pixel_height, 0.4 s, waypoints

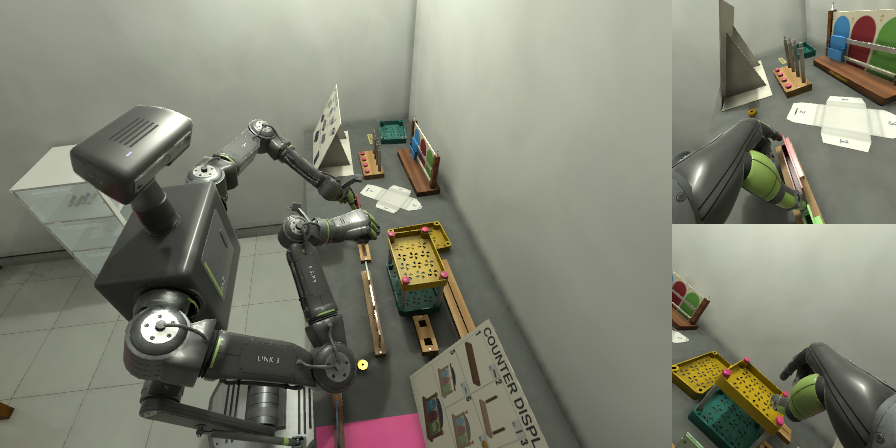R 37 639 613, 51 84 18, 79 -54 30, 13, tips 15 27 125, 15 67 126, 7 43 74, -10 40 66, -21 39 59. L 3 869 1007, 40 91 3, 9 0 -100, 61, tips 15 5 125, 15 -99 126, 7 -43 74, -10 -40 66, -22 -39 60. Base. Camera 925, -6 69 72, 100 8 0

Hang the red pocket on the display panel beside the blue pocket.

R369235286500500500499t500500500i500500500m500499499r500500500l501500499 L355205051500500500496t500500500i501511500m500500500l500500500
